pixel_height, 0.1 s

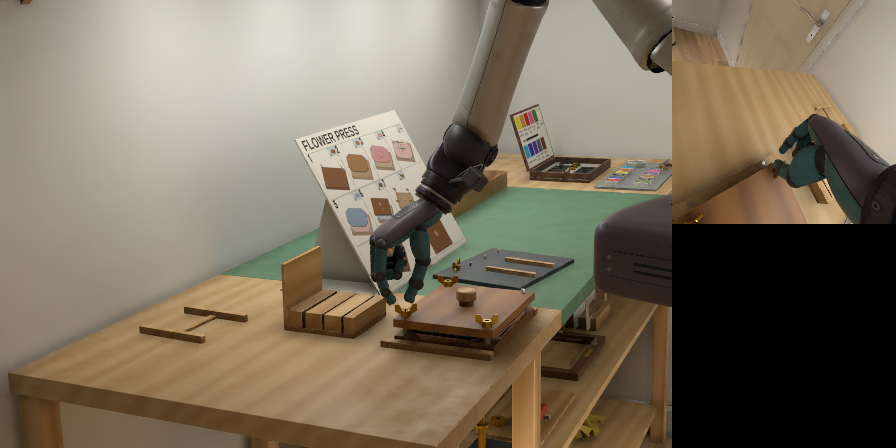R 78 427 1431, 1 100 -7, -98 -1 -20, 2, tips 15 36 123, 15 62 125, 6 44 74, -10 40 66, -22 39 59. Base. Camera 505, -1 22 98, 100 4 0

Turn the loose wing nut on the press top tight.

R406292075519435510504t500496501i499500501m499500500r500500500l501500500 B500500500
